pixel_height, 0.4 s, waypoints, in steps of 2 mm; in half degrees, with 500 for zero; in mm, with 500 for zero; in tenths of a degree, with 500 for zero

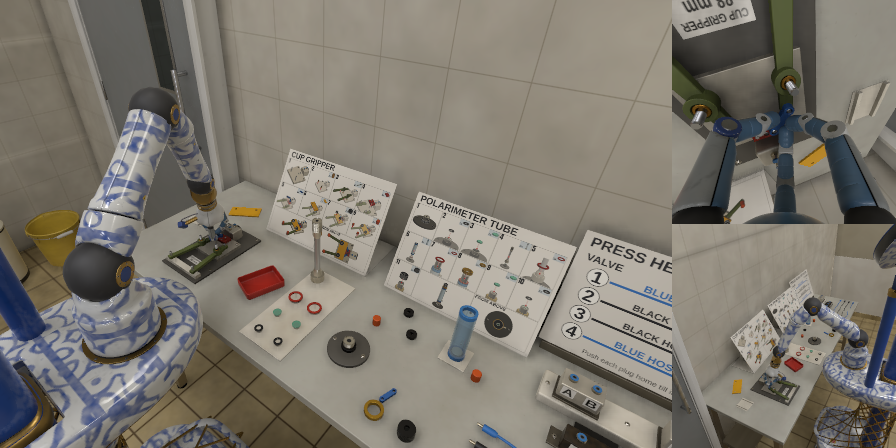R -389 785 1073, -6 95 31, -16 -32 94, 6, tips 0 -14 145, 6 7 144, -7 7 144. Base. Camera 1631, 1 57 82, 100 -2 0

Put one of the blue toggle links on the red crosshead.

R214233422500500500521t500493502i514504504m487504504
